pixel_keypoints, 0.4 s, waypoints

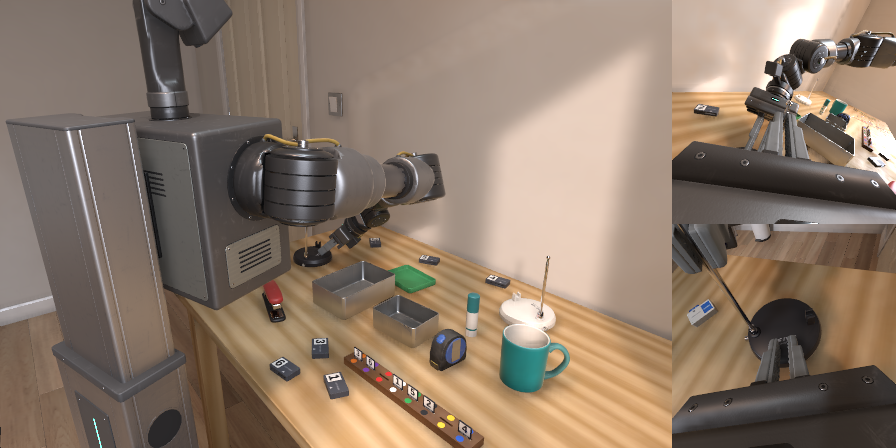R -35 76 1356, -67 54 50, 39 -32 87, 13. L -90 -16 1312, 96 8 -25, -26 21 -94, 5. Base. Camera 566, -3 -94 -34

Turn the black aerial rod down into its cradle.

R515505501485541500490535500 L432483496472490513473490520 B500500500
